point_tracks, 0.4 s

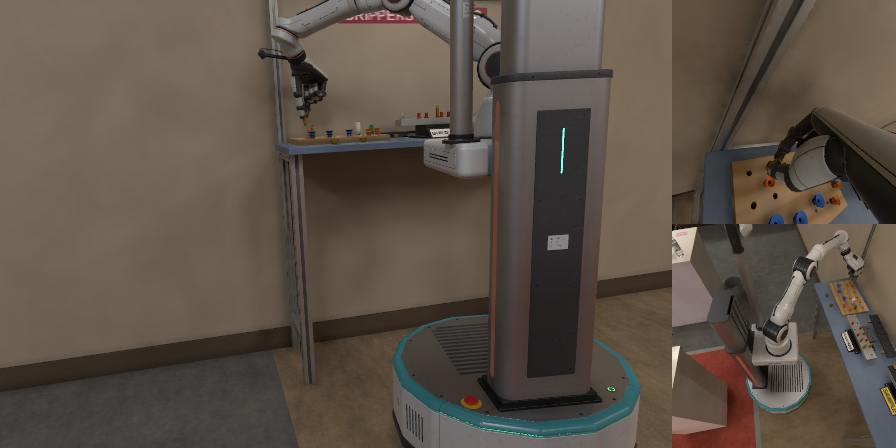R -106 -404 1763, 6 97 25, 43 -25 87, 0, tips 32 53 177, 31 79 176, 8 57 91, -14 53 83, -30 53 78. Base. Camera 934, -5 -98 -21
0: (303.2, 77.2, 1.733)
1: (304.3, 111.8, 1.754)
2: (307.0, 111.5, 1.772)
3: (0.032, 0.053, 0.177)
4: (0.031, 0.079, 0.176)
5: (0.008, 0.057, 0.091)
6: (-0.014, 0.053, 0.083)
7: (-0.030, 0.053, 0.078)
base: (0.000, 0.000, 0.000)

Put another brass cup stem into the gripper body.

0: (329.2, 68.9, 1.720)
1: (330.2, 103.9, 1.741)
2: (332.6, 103.7, 1.758)
3: (0.033, 0.077, 0.168)
4: (0.029, 0.062, 0.169)
6: (-0.014, 0.053, 0.084)
7: (-0.029, 0.053, 0.078)
